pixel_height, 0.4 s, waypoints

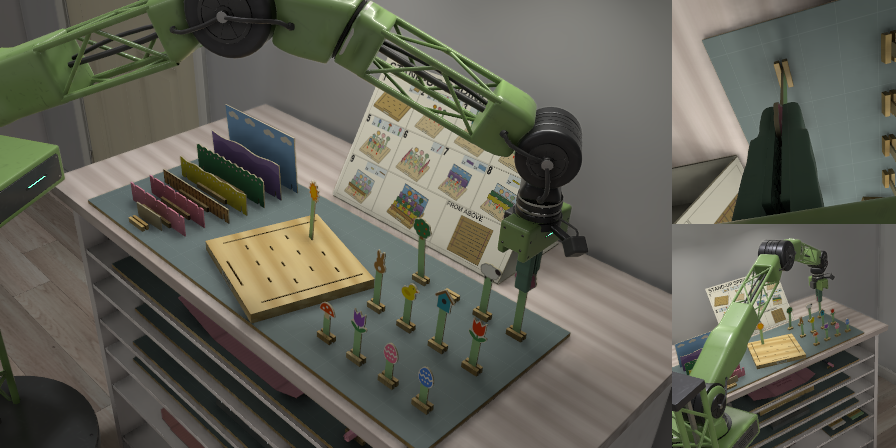R 293 707 937, 0 100 0, -73 0 -69, 2. Base. Camera 806, 1 53 85, 100 -1 0

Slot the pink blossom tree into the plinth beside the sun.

R524229205500500500498 B500500500
